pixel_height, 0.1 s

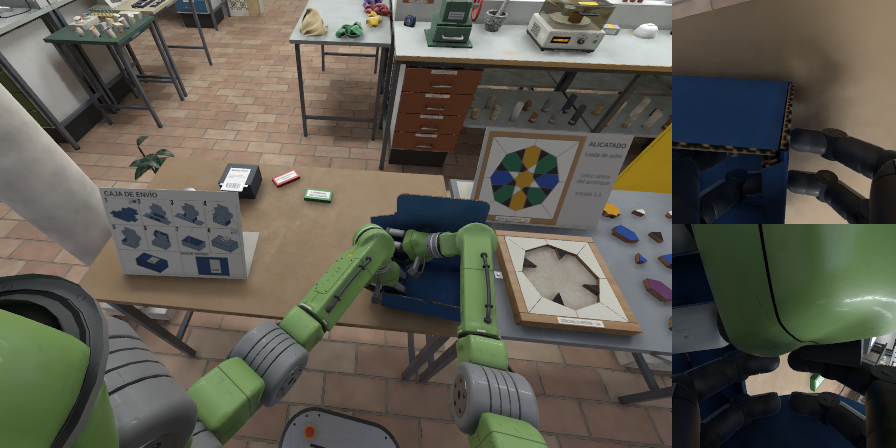R 133 687 448, -67 66 35, -64 -75 18, 5, tips 18 -10 130, 18 11 130, -18 10 130, -18 -11 130. L 143 771 375, 25 97 7, -94 22 27, 5, tips 18 10 127, 18 -11 127, -18 -12 127, -18 9 128. Base. Camera 795, 0 79 62, 100 0 0

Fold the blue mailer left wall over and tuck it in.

R383249109500500501499t500500500i500500500m500501500r500500500 L385286025500500500495t500492495i500515490m500516491r500481485 B500500500
